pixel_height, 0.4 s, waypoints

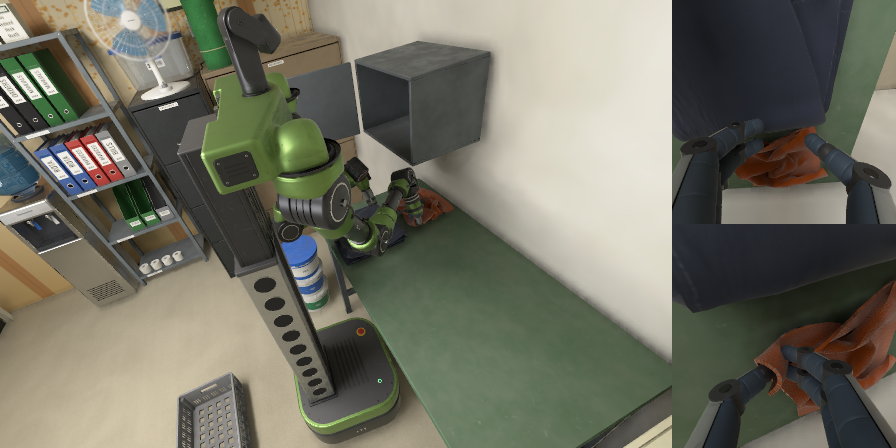R 192 885 1035, 12 93 34, -28 -29 91, 0, tips 0 -6 145, 12 5 147, -12 4 147. L 10 803 1127, 24 97 9, -21 -4 98, 44, tips 0 31 145, 12 -30 147, -12 -30 147. Base. Camera 935, -12 63 77, 98 18 0

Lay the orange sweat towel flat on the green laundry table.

R436239070505537470500t500526484i500480489m500477487 L369198131500500500501t500500500i500500500 B500500500
